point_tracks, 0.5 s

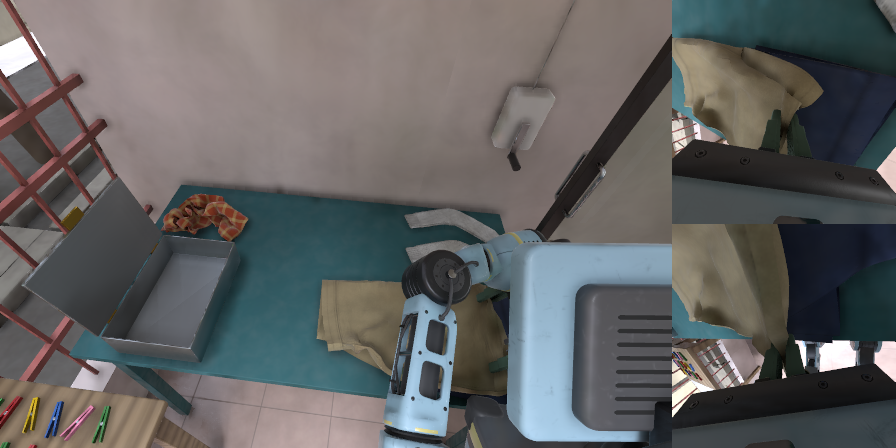R 355 316 726, -45 56 70, 88 40 26, 7. L 378 190 843, -45 55 71, 88 40 25, 10. Base. Camera 1569, 2 -68 -74
0: (545.7, 351.5, 0.643)
1: (492.1, 365.4, 0.723)
2: (501.3, 368.9, 0.730)
10: (523.8, 277.3, 0.758)
11: (488.2, 299.7, 0.847)
12: (479.0, 295.6, 0.839)
base: (0.000, 0.000, 0.000)

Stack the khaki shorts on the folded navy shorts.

0: (544.0, 355.1, 0.656)
1: (492.5, 368.7, 0.737)
2: (499.4, 371.3, 0.742)
10: (523.8, 281.4, 0.771)
11: (487.1, 302.4, 0.858)
12: (481.2, 299.7, 0.853)
